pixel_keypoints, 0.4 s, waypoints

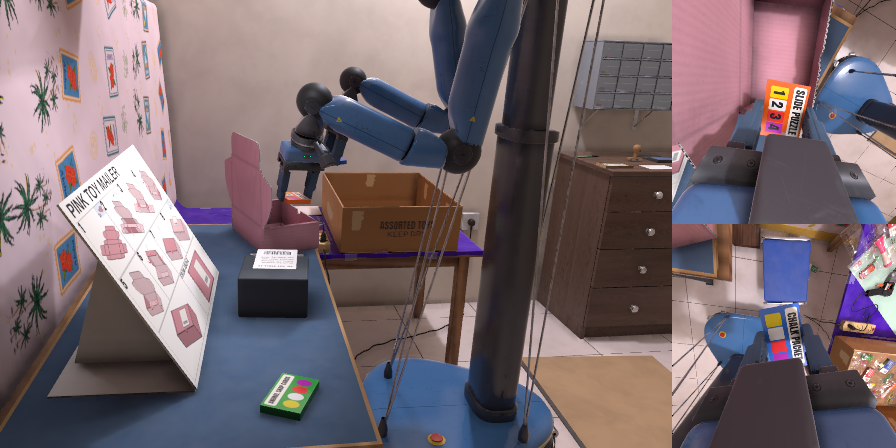R -17 -188 1617, -29 92 26, -44 -37 82, 49. L -94 -68 1281, -22 83 51, 90 -2 43, 54. Base. Camera 467, 3 -95 -30

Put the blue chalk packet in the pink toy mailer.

R505340500497404502489396498 L442387572448451570424454573 B500500500
